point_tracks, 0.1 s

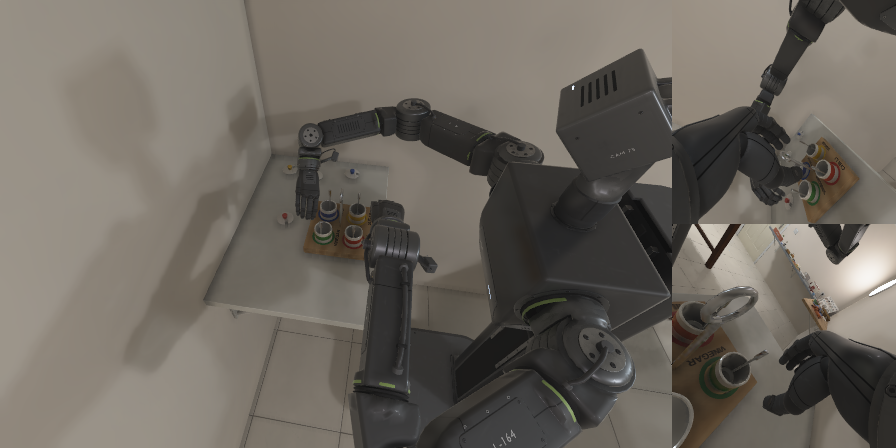R -75 -40 908, -16 77 62, 12 64 -76, 45, tips 12 11 105, 18 68 105, 3 68 105, -11 68 102, -23 70 92. L 105 8 678, -11 30 95, -27 91 -32, 33, tips 13 -17 104, 18 -62 105, 3 -62 106, -10 -62 102, -23 -64 91. Camera 804, 1 -64 -77
0: (313.9, 173.1, 0.833)
1: (308.5, 202.4, 0.933)
2: (309.9, 216.0, 0.884)
3: (0.012, 0.011, 0.105)
4: (0.018, 0.068, 0.105)
5: (0.003, 0.068, 0.105)
6: (-0.011, 0.068, 0.102)
7: (-0.023, 0.070, 0.092)
10: (401.0, 207.3, 0.564)
11: (380.8, 238.1, 0.669)
12: (386.3, 215.6, 0.686)
13: (0.013, -0.017, 0.104)
14: (0.018, -0.062, 0.105)
15: (0.003, -0.062, 0.106)
16: (-0.010, -0.062, 0.102)
17: (-0.023, -0.064, 0.091)

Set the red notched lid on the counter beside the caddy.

0: (304.2, 175.7, 0.878)
1: (296.7, 199.8, 0.982)
2: (293.5, 213.5, 0.935)
10: (400.4, 206.9, 0.565)
11: (380.4, 237.8, 0.670)
12: (385.9, 215.3, 0.687)
15: (0.003, -0.063, 0.106)
